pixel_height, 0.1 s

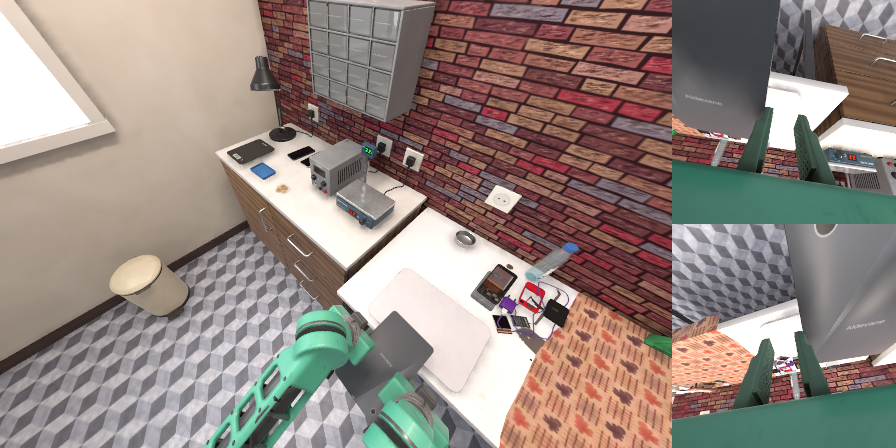R 179 610 43, 40 87 30, -63 2 77, 28. L 66 608 177, 37 87 33, -65 -2 76, 28. Base. Head 22 49. Camera 747, 0 75 66, 100 0 0

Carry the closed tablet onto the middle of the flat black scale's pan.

R415389140502499502502 L363329140498501498502 B523557491
